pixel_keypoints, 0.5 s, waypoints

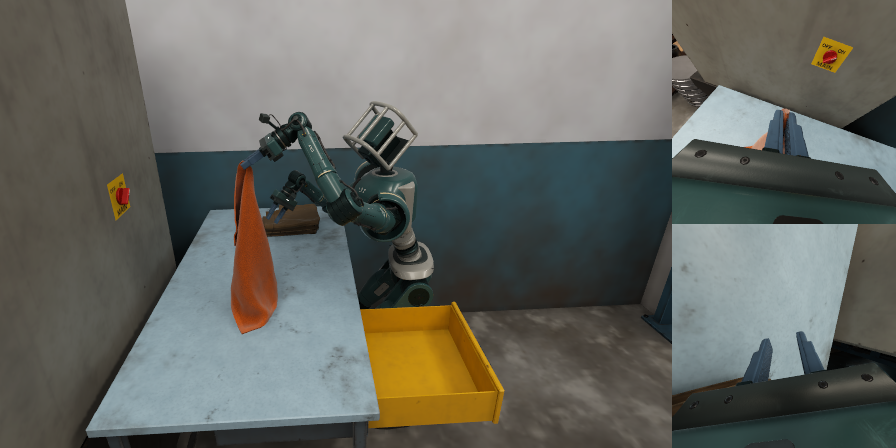R -281 -23 1868, -52 85 4, -69 -39 -60, 35. L -280 -184 1294, -82 57 5, -22 -40 89, 5. Base. Camera 1686, -1 -91 -41

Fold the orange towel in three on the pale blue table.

R450456500 L448347543418374547417376554 B500500500
